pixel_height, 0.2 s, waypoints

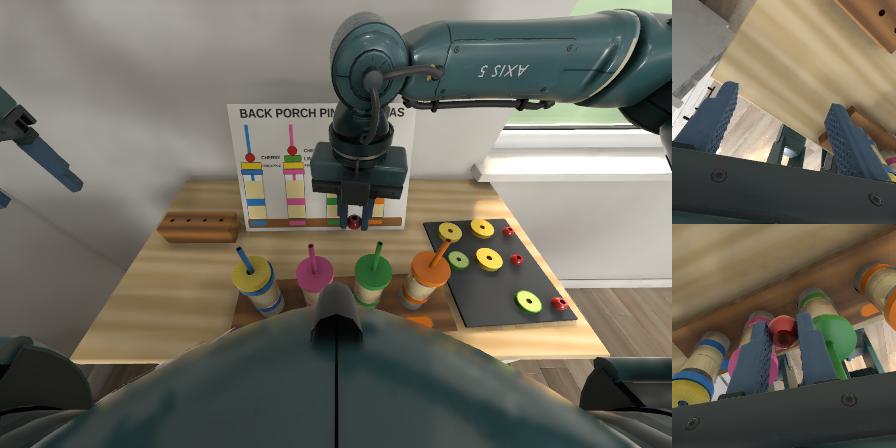R 29 268 233, 1 100 0, 99 -1 -14, 22. L -412 204 233, 0 100 -1, 91 1 42, 71. Base. Head 0 50. Camera 472, 0 77 64, 100 0 0

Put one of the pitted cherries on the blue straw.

R321219222500498501495 L033189269500500500500 B500500500
